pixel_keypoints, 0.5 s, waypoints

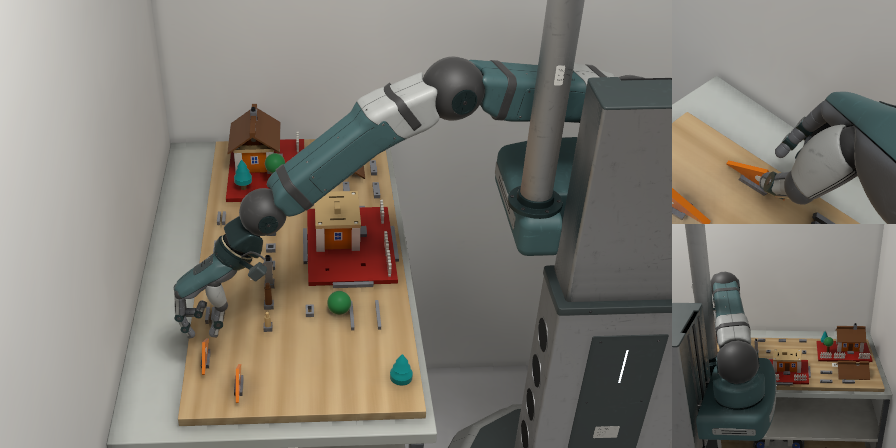R -225 178 1501, 2 90 43, -100 3 -2, 11, tips 15 28 124, 15 65 126, 6 44 74. Base. Camera 1118, -1 -81 -59

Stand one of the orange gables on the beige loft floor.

R362584512376676511358677511t500500500i500500500m500500500
